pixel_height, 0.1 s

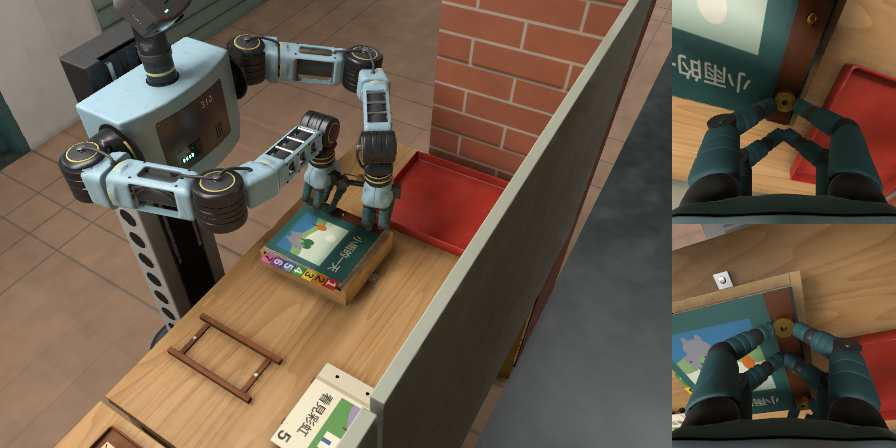R -69 957 1006, -1 100 -1, 71 1 70, 14, tips 19 -15 130, 19 15 130, -19 5 127, -19 -5 127. L 55 957 937, 0 100 0, 29 0 96, 13, tips 18 15 130, 19 -14 130, -19 -5 127, -19 5 127. Base. Camera 1048, -3 71 70, 100 5 0

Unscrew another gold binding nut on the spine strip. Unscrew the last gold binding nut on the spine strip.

R324203091500501500486t500505498i500493497m500496498r500504498 L377222091500500500487t500495499i499507498m500505498r500495498 B500500500
